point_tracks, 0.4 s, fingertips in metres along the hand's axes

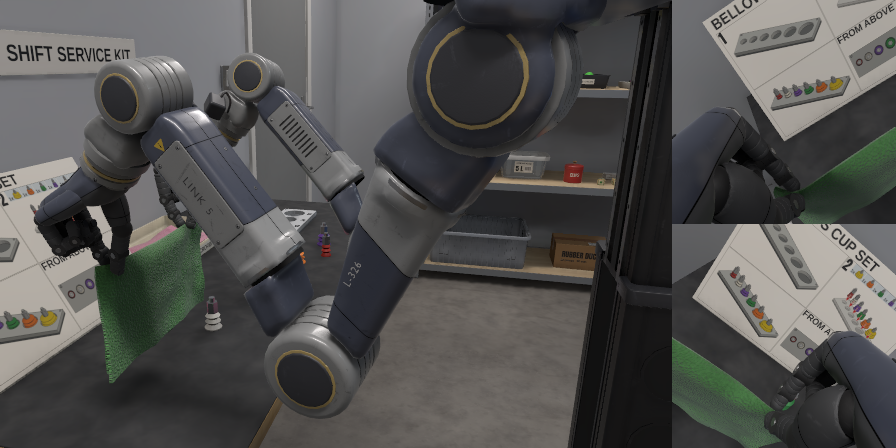R -231 -6 822, -2 98 21, -99 -4 12, 0, tips 16 35 124, 17 51 124, 7 45 63, -10 43 56, -22 42 51. L -276 46 645, 4 89 45, 96 9 -26, 0, tips 15 -30 124, 18 -45 124, 6 -44 63, -10 -41 57, -22 -41 52. Base. Camera 448, 1 -96 -28
0: (178.6, 138.6, 0.797)
1: (188.5, 219.1, 0.820)
2: (175.9, 218.6, 0.823)
3 thumb: (0.016, 0.035, 0.124)
4 index: (0.017, 0.051, 0.124)
5 middle: (0.007, 0.045, 0.063)
6 ring: (-0.010, 0.043, 0.056)
7 little: (-0.022, 0.042, 0.051)
10: (77.3, 166.5, 0.592)
11: (109.6, 262.7, 0.642)
12: (95.4, 260.8, 0.648)
13 thumb: (0.015, -0.030, 0.124)
14 index: (0.018, -0.045, 0.124)
15 middle: (0.006, -0.044, 0.063)
16 ring: (-0.010, -0.041, 0.057)
17 little: (-0.022, -0.041, 0.052)
base: (0.000, 0.000, 0.000)

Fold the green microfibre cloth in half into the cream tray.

0: (178.0, 132.5, 0.794)
1: (188.1, 213.4, 0.817)
2: (175.4, 212.9, 0.820)
3 thumb: (0.020, 0.071, 0.106)
4 index: (0.023, 0.020, 0.105)
5 middle: (0.006, 0.045, 0.063)
6 ring: (-0.010, 0.042, 0.056)
7 little: (-0.021, 0.041, 0.051)
10: (76.0, 158.3, 0.590)
11: (108.7, 255.3, 0.640)
12: (94.4, 253.6, 0.646)
13 thumb: (0.019, -0.066, 0.108)
14 index: (0.025, -0.014, 0.102)
16 ring: (-0.010, -0.042, 0.056)
17 little: (-0.022, -0.042, 0.051)
